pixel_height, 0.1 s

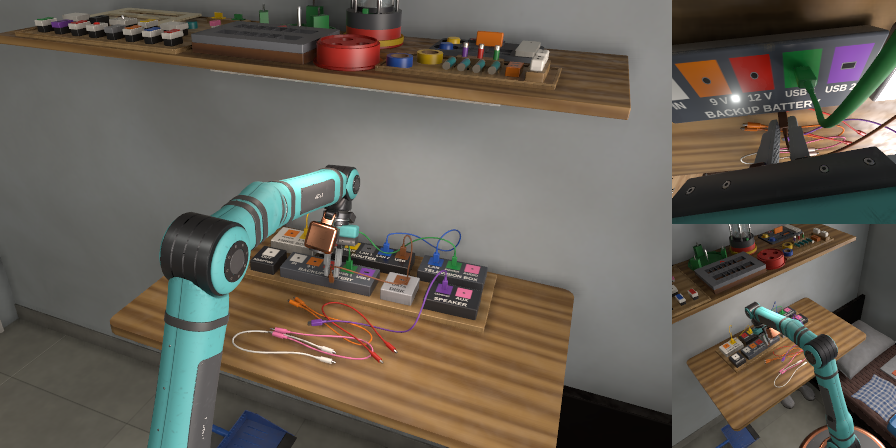R -6 793 1205, -9 92 -38, 98 0 -22, 13. Base. Camera 864, 0 48 88, 100 -1 0

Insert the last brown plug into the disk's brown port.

R331268077501500500498 B500500500
